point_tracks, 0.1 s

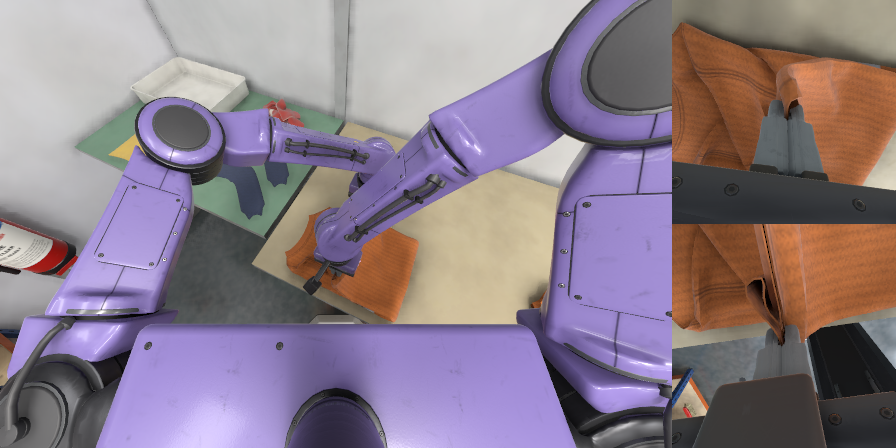R 5 116 575, 0 47 88, 91 36 -19, 4. L 85 -40 657, 0 47 88, 91 36 -20, 4. Base. Head 0 62. Camera 1499, 0 -47 -88
0: (337.0, 251.4, 0.469)
1: (332.5, 266.2, 0.577)
2: (341.1, 269.9, 0.572)
10: (369.4, 183.7, 0.552)
11: (367.7, 210.8, 0.655)
12: (360.1, 208.0, 0.660)
base: (0.000, 0.000, 0.000)
head: (0.001, 1.083)

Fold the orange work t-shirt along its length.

0: (340.4, 252.3, 0.468)
1: (335.5, 266.9, 0.576)
2: (343.5, 270.7, 0.572)
10: (374.4, 185.0, 0.550)
11: (371.8, 211.8, 0.654)
12: (364.3, 208.8, 0.658)
base: (0.001, 0.000, 0.011)
head: (-0.001, 1.082)
